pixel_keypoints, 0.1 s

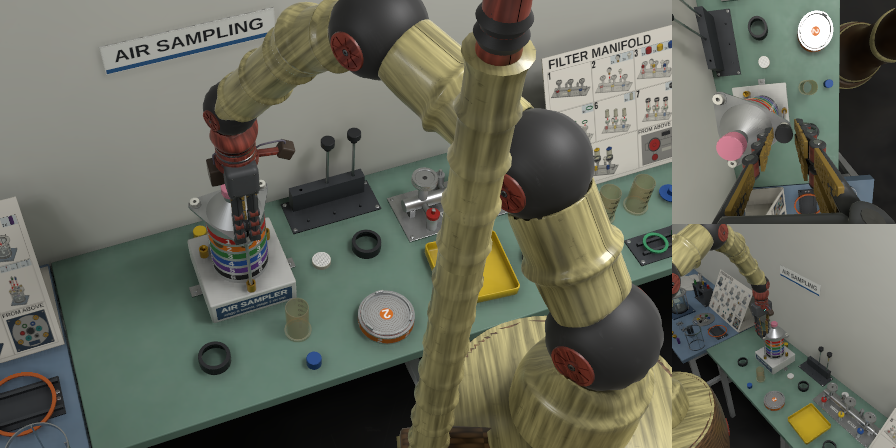R -158 -2 1584, -1 62 79, 30 75 -59, 34. Base. Camera 1500, 1 -62 -78

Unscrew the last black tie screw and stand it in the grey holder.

R403428500411480501403515500
